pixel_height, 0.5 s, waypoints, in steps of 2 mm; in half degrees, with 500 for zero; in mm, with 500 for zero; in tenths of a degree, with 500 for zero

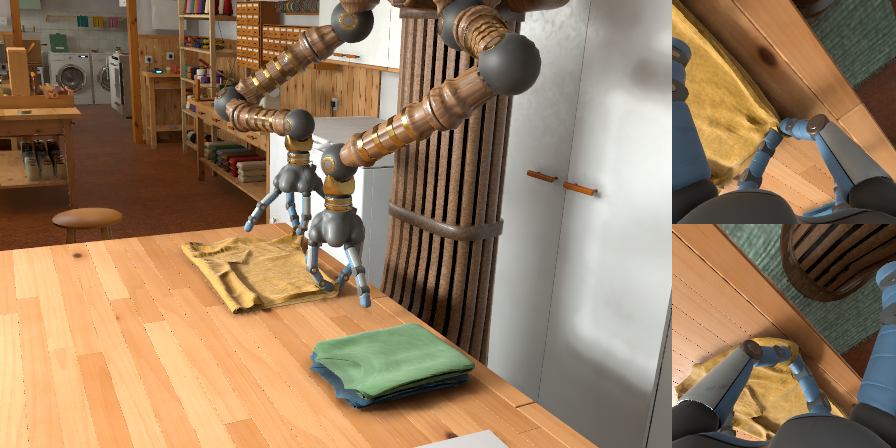R -90 538 1774, -1 100 0, 45 0 -89, 0, tips 0 1 171, 140 0 161, 0 20 177, -140 0 161. L 17 565 1423, 0 100 0, 89 0 45, 0, tips 0 5 175, 140 0 160, 0 -14 174, -140 0 160. Base. Camera 1440, 1 28 96, 100 -3 0

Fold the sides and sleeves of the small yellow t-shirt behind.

R286222459500498499500t500509493i500500500m500488493r500500500 L334281441499500499500t500486489i499500500m500511494r500500500 B500500500
